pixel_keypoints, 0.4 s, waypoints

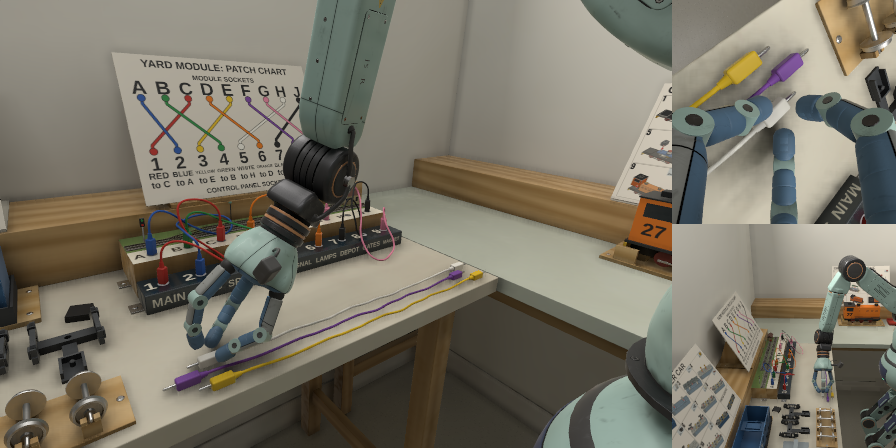R -149 142 477, -52 85 -9, -82 -47 32, 21, tips 0 -19 147, 16 9 146, -16 9 147. Base. Camera 326, 4 -94 -33

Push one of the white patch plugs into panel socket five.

R429562509388699512367675508t500504500i496498500m505497499
